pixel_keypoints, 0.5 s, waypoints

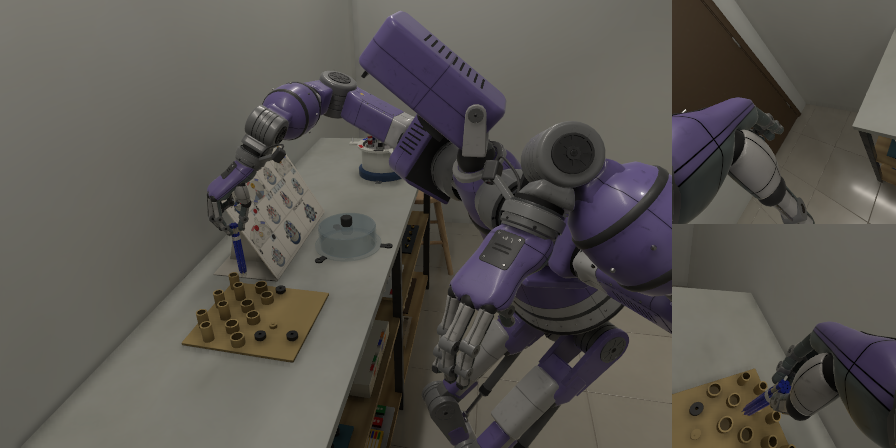R -217 5 1077, 8 89 45, -93 23 -30, 10, tips 15 33 124, 24 58 125, 6 58 125, -10 43 55. L 161 133 579, 7 89 46, 77 -34 53, 96, tips 15 12 123, 21 -106 124, 4 -106 125, -13 -107 122. Base. Camera 731, -7 -89 -45

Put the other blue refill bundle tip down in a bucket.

R389423502403500501394503503t501510497i499493497m499494497r500500500 L645533504669636503606705503 B458447367
